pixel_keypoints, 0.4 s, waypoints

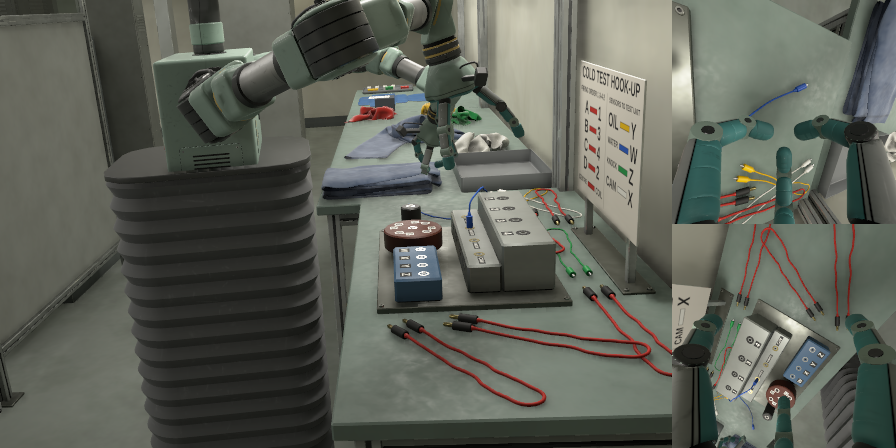R 228 -134 1200, 33 91 26, -94 29 20, 142, tips 0 -82 147, 71 41 147, -71 41 147. L 241 -148 1835, -8 74 67, -61 -57 56, 26, tips 0 21 132, 18 -10 132, -18 -11 132. Base. Camera 561, -8 -95 -29

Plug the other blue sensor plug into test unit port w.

R612280500t500500500i500500500m500500500 L595407553580442557588463556t500499500i500499500m501500500 B500500500
